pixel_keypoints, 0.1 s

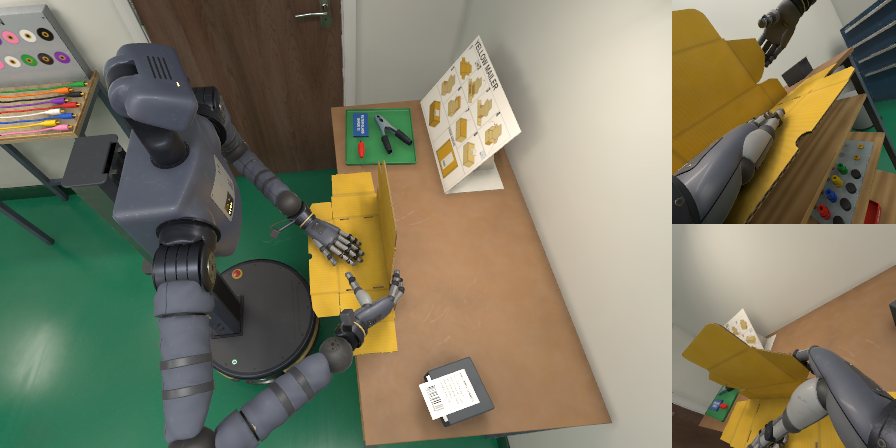R 91 126 957, -7 -69 72, 100 0 10, 96, tips 15 -12 123, 21 106 124, 4 107 125, -13 105 123, -28 104 102. L -4 108 1221, 37 73 58, -72 -17 68, 31, tips 56 -104 75, 27 -146 94, 4 -153 102, -18 -145 98, -40 -123 85. Base. Camera 1901, -4 -51 -86

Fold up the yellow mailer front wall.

R552641493521575489568578496t500500500i500500500m500500500r500501499 L484511505492550503503554510t500500500i500500500m499501501r499506507l500506506
